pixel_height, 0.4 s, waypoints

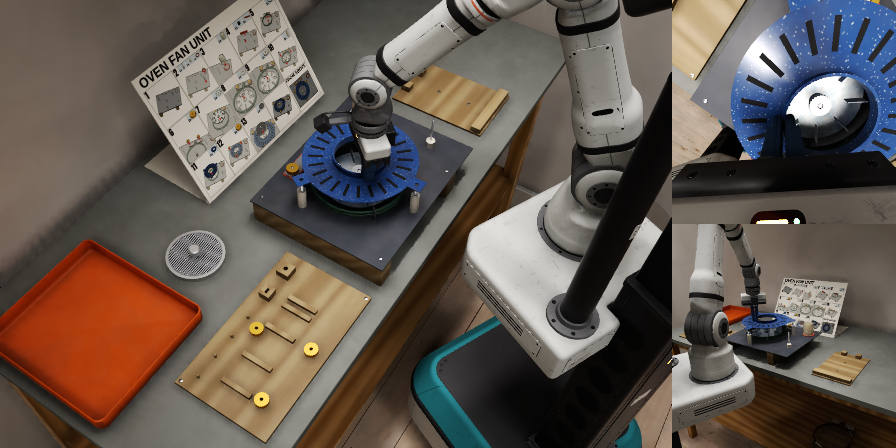R 62 1016 916, 0 100 0, -25 1 97, 3. Base. Camera 1170, 0 79 61, 100 0 0

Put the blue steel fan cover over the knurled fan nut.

R366174147501499501497 B500500500
